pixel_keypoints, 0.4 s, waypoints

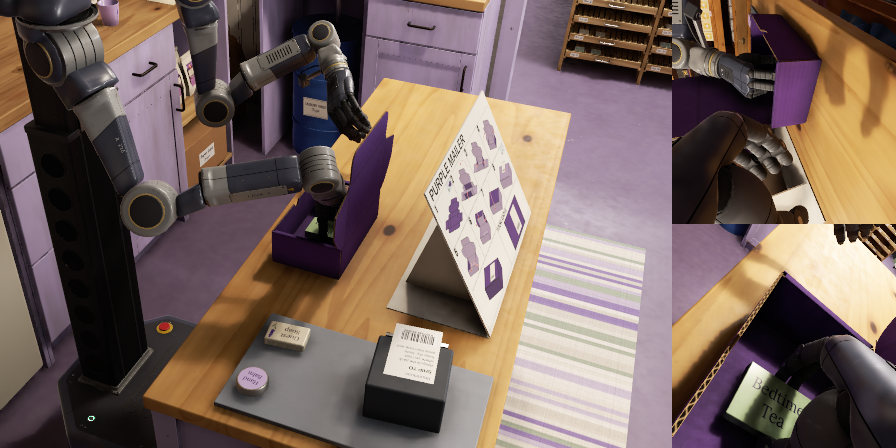R -11 9 1501, -4 81 59, 37 -53 76, 49, tips 15 14 124, 24 78 125, 7 79 125, -10 42 56, -22 42 51. L 59 -212 1664, 66 72 19, 36 -53 76, 40, tips 15 -19 124, 21 -75 126, 4 -74 125, -13 -74 122, -28 -77 109. Base. Camera 1810, 4 -81 -59

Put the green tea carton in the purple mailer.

R496433501486522500501492503t500497500i500503500m500503500r500499500l500500500 L490300500528352498520367502t500500500i500501499m500500499 B500500500
